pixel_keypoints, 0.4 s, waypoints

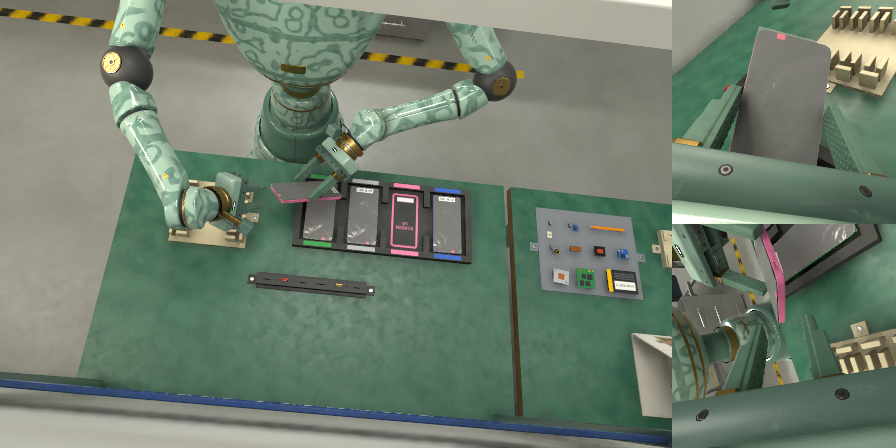R -172 -62 1030, 49 -16 86, -24 92 31, 32. L -69 -89 1103, -74 67 8, -44 -57 70, 74. Base. Camera 1131, 8 -34 -94

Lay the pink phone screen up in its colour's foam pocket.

R374454500419426501412487498 L525391503485438497506465516 B500500500
